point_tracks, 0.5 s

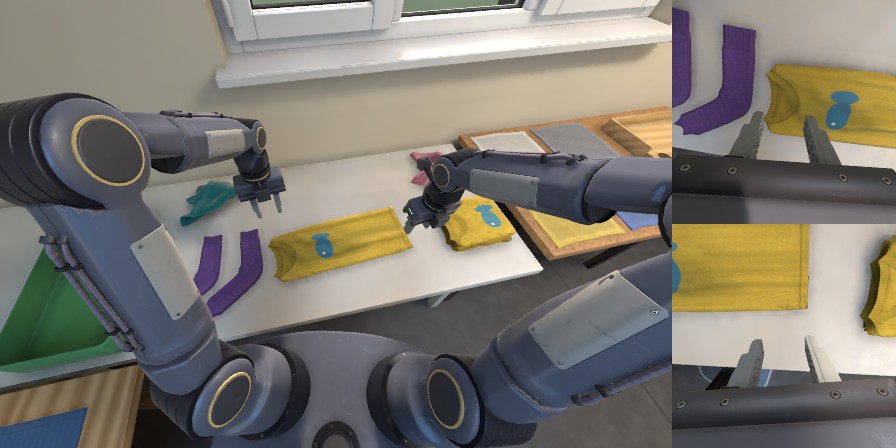R 209 5 660, -5 46 89, 94 -28 20, 44. L -181 -37 690, 2 62 78, 94 -28 20, 43. Base. Head 3 55. Camera 727, 0 -57 -82
0: (434.9, 200.1, 0.554)
1: (405.3, 228.7, 0.654)
2: (427.2, 221.6, 0.667)
10: (256.3, 175.0, 0.596)
11: (279.4, 206.2, 0.696)
12: (256.2, 212.6, 0.684)
base: (0.000, 0.000, 0.000)
head: (0.051, 0.960)

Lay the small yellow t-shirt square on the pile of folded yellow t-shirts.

0: (428.8, 201.1, 0.556)
1: (400.3, 229.4, 0.656)
2: (422.3, 222.4, 0.669)
10: (262.2, 173.2, 0.604)
11: (284.4, 204.2, 0.704)
12: (261.5, 210.5, 0.691)
